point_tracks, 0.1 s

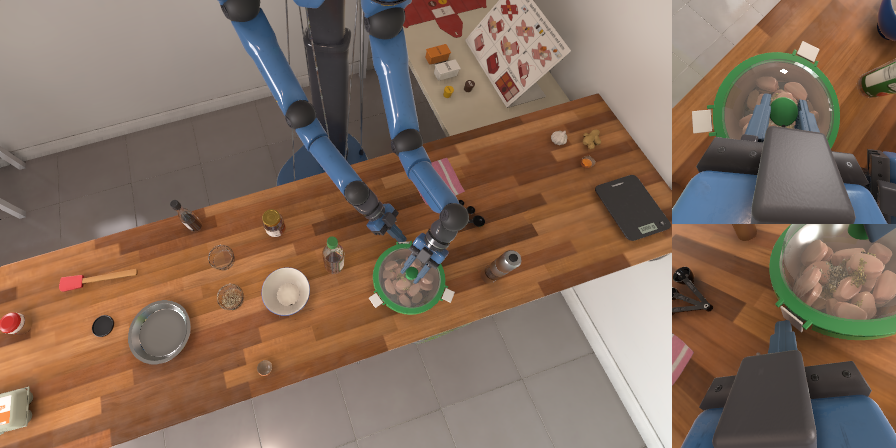R 215 48 1240, 67 65 36, -57 76 -31, 0. L 226 149 1125, -41 75 52, -76 -59 26, 37. Base. Camera 1214, -2 -38 -92
0: (377.0, 213.7, 1.197)
1: (401.5, 235.1, 1.243)
2: (398.4, 239.8, 1.237)
10: (432.2, 243.9, 1.062)
11: (402.8, 266.8, 1.132)
12: (418.2, 278.7, 1.117)
base: (0.000, 0.000, 0.000)

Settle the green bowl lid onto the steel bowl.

0: (377.1, 214.0, 1.198)
1: (401.6, 235.4, 1.244)
2: (398.5, 240.1, 1.238)
10: (431.8, 244.5, 1.066)
11: (403.8, 268.2, 1.135)
12: (416.6, 278.1, 1.122)
